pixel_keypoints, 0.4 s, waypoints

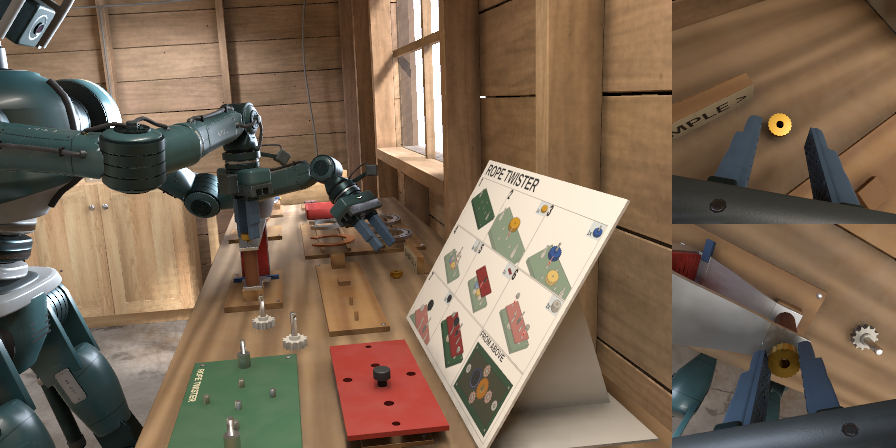R -166 14 1171, 6 98 20, 69 10 -71, 25. L 100 39 1316, 59 76 -28, -61 19 -77, 38. Base. Camera 381, -6 -98 -20

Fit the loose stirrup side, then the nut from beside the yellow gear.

R406419501409512493415513508 L513463500 B500500500
